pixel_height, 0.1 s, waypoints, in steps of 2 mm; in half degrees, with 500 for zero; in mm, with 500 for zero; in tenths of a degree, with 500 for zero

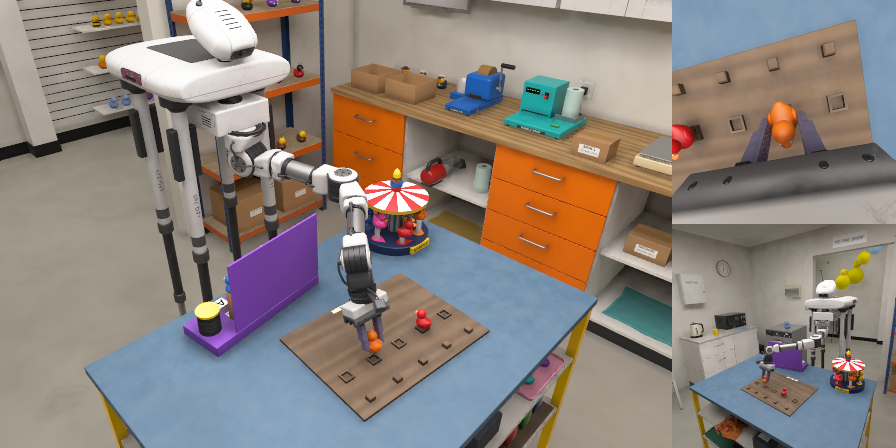R 87 927 968, 19 96 -23, -78 0 -63, 36. Base. Camera 1846, 0 52 86, 100 0 0

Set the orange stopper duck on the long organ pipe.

R365322487500500500494 B500500500
